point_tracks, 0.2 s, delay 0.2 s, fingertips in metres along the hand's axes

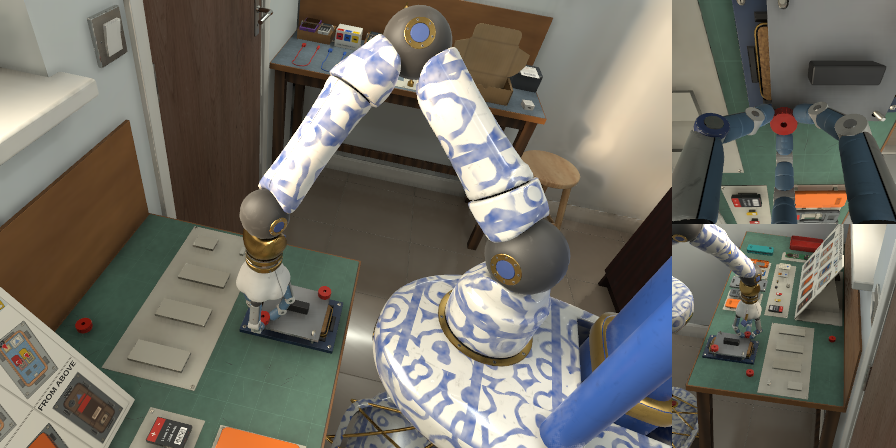R -137 172 818, -12 74 66, 75 51 -43, 22, tips 0 -20 147, 17 9 147, -16 10 147. Base. Camera 737, 13 -74 -66
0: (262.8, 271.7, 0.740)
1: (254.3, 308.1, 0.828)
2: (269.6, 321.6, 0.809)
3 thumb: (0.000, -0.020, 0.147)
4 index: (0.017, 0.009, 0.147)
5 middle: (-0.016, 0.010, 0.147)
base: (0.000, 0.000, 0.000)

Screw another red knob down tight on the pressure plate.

0: (262.4, 272.7, 0.739)
1: (262.5, 309.9, 0.828)
2: (260.9, 321.0, 0.809)
3 thumb: (0.000, -0.009, 0.141)
4 index: (0.001, 0.001, 0.138)
5 middle: (-0.002, 0.002, 0.138)
